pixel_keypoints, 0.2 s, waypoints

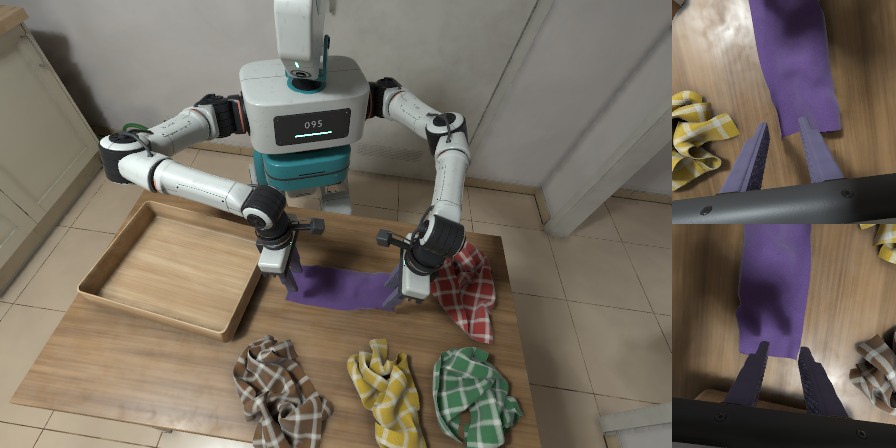R -97 127 799, 11 61 79, -16 79 -59, 38. L 125 164 789, -22 55 80, 16 -79 59, 38. Base. Camera 800, 6 -59 -80

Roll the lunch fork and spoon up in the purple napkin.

R445538494458564495452597495 L575572493556589494554624494 B500500500
